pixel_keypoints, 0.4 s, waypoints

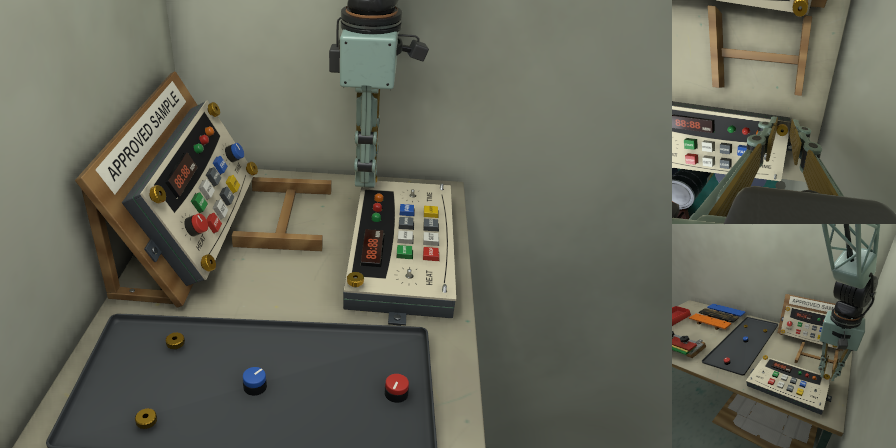R 51 -94 1111, 0 84 55, 12 -55 83, 27. Base. Camera 604, 0 -83 -56

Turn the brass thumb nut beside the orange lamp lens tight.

R546321491542429494544412491 B500500499
